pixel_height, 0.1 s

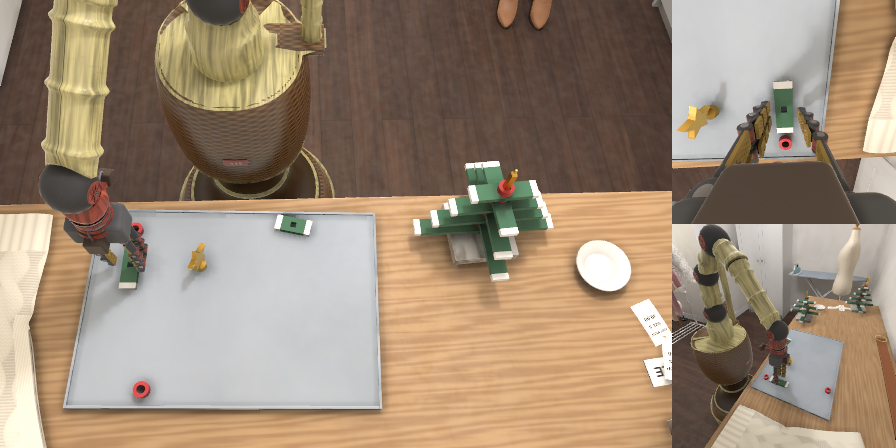R -358 1027 412, 0 100 0, -100 0 -2, 43. Base. Camera 1080, 3 90 43, 100 -4 0

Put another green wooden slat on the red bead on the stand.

R126260038500500500500 B500500500
